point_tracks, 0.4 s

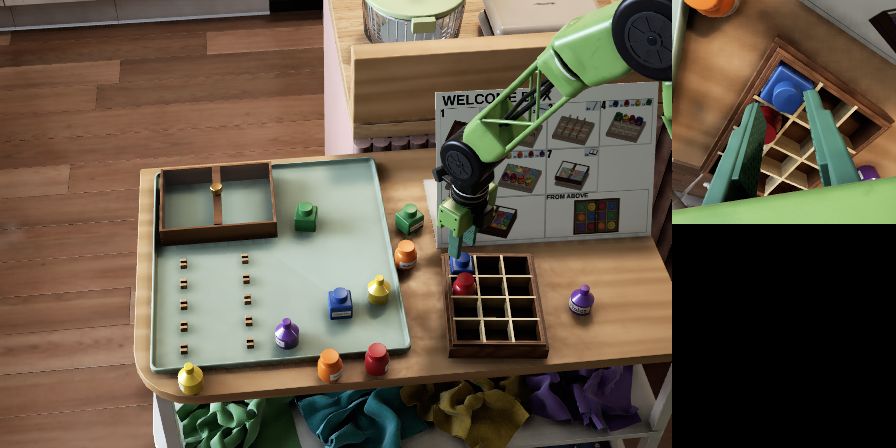R 229 46 1834, 0 69 72, 67 -54 51, 34. Base. Camera 1436, 0 -69 -72
0: (467.0, 201.7, 1.747)
1: (451.5, 256.2, 1.820)
2: (469.5, 239.9, 1.848)
base: (0.000, 0.000, 0.000)

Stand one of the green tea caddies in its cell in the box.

0: (419.3, 180.8, 1.764)
1: (403.7, 237.6, 1.834)
2: (426.4, 218.2, 1.868)
